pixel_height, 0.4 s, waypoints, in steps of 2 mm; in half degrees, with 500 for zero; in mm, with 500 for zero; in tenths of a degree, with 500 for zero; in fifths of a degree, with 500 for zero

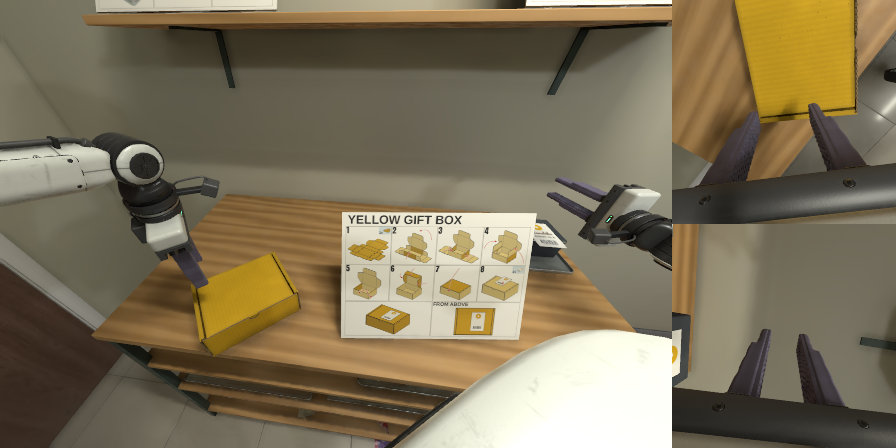R 592 305 527, -3 9 100, 0 -100 9, 32. L -299 383 319, -6 99 9, 53 11 -84, 59. Base. Head -29 39. Camera 1375, 0 63 78, 100 0 0

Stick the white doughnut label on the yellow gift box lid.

R566240471481502499500 L196268496 B500500500
